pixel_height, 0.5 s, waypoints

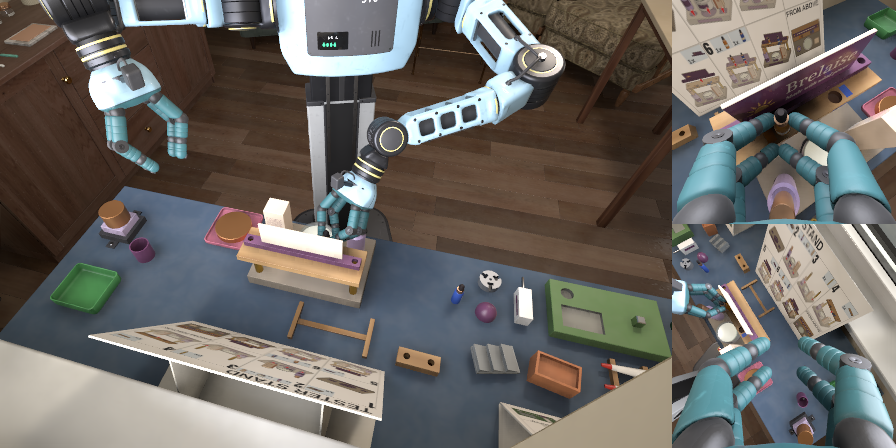R -262 389 451, 29 90 -33, -72 -2 -69, 28, tips 19 -22 131, 19 22 131, -19 22 131, -19 -22 131. L -10 629 487, -47 74 -48, -69 3 72, 11, tips 19 11 131, 19 -16 130, -19 -12 129, -19 1 128. Base. Camera 792, 0 77 63, 100 0 0

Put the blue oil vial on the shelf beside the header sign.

R161155403500500500499t500500500i500500500m500500500r500500500 L341208222500500500516t500510500i500495501m500491502r500519503 B500500500
